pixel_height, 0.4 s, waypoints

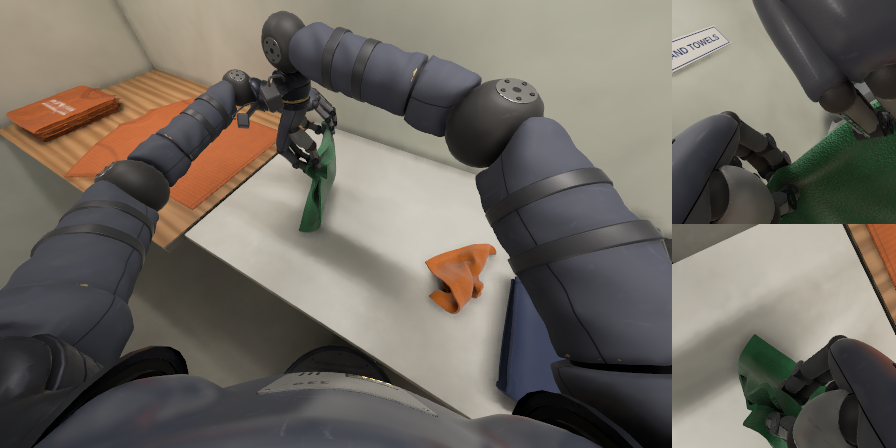R -47 336 401, 58 81 -8, -80 59 10, 2, tips 16 40 123, 19 57 125, 4 56 124, -13 52 122, -28 53 110. L -25 336 541, 59 81 6, -81 58 11, 3, tips 16 -43 122, 21 -62 126, 4 -61 126, -13 -55 122, -28 -56 109. Base. Head 6 54. Camera 564, 0 81 58, 100 0 0

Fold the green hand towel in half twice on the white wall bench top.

R314166228501500500498t504532483i501480492m500491496r500500500l500501500 L325131227500500500497t501491497i500511497m501505498r500500500l500499500 B500500500
